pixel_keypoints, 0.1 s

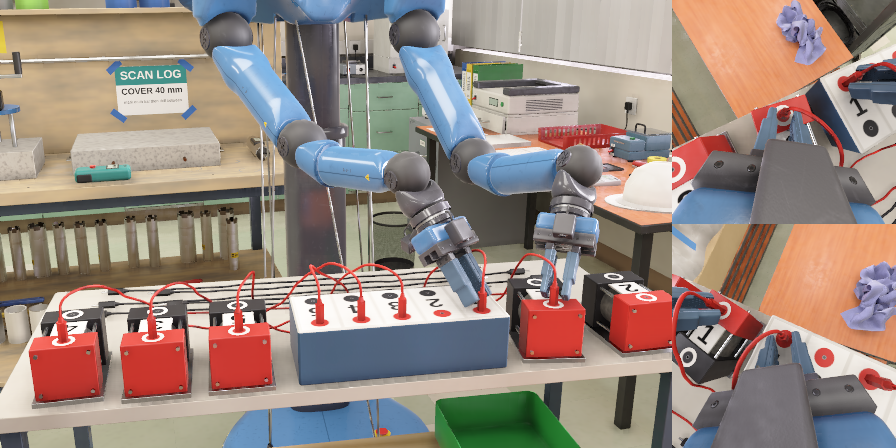R 219 111 1158, 46 86 -23, -72 21 -66, 23. L 352 105 1179, -28 90 -33, -90 -12 43, 22. Base. Camera 1399, -1 -96 -29

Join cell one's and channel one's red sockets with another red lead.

R598499501644591502626603500 L730489502702586503732593501
